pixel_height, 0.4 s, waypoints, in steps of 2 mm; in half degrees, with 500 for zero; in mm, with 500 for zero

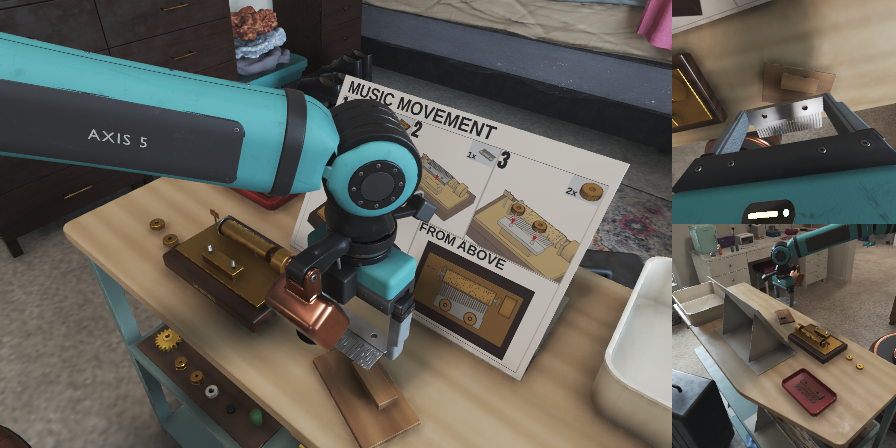R 28 435 361, 0 100 0, 76 0 -65, 99. Camera 1304, 1 62 78, 100 -1 0

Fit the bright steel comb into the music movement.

R326306434500443500490
